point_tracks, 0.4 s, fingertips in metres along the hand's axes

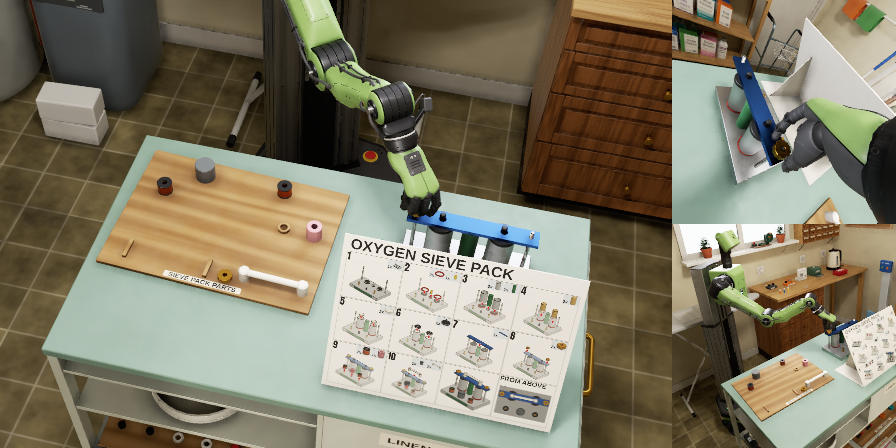R 157 -31 1773, -4 63 78, 50 69 -53, 11, tips -2 29 125, 32 64 126, 7 45 70, -10 42 62. Base. Camera 1500, 4 -63 -78
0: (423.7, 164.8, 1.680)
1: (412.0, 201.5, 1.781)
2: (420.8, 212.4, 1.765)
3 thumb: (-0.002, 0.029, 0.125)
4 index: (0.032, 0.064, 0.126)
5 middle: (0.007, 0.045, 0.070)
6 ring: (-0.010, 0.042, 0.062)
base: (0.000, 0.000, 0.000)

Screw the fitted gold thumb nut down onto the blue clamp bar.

0: (423.7, 164.8, 1.679)
1: (413.5, 203.4, 1.778)
2: (419.1, 210.5, 1.767)
3 thumb: (0.011, 0.041, 0.125)
4 index: (0.025, 0.051, 0.123)
5 middle: (0.007, 0.045, 0.069)
6 ring: (-0.010, 0.042, 0.063)
